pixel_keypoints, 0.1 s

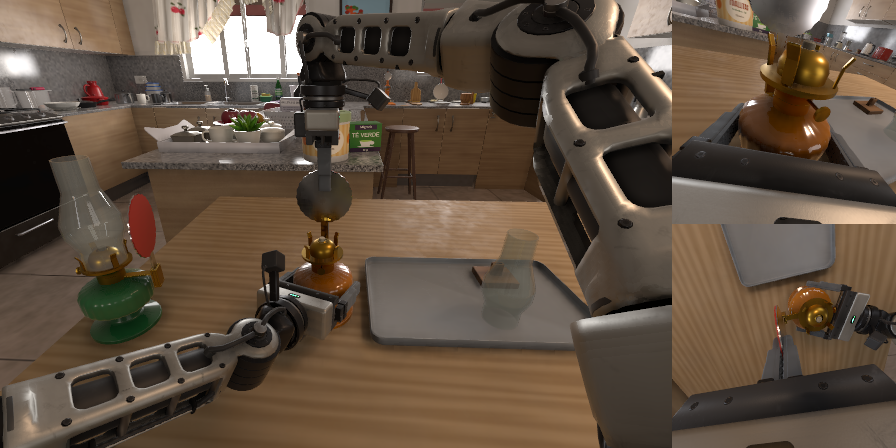R -19 -69 528, 0 91 42, -2 42 -91, 2. L -19 100 545, 40 -23 89, 92 18 -36, 99. Base. Head -38 25. Camera 1177, 0 -91 -42

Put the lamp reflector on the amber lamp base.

R487330508488439503488443512 L452635500518596503461573497 B500500500
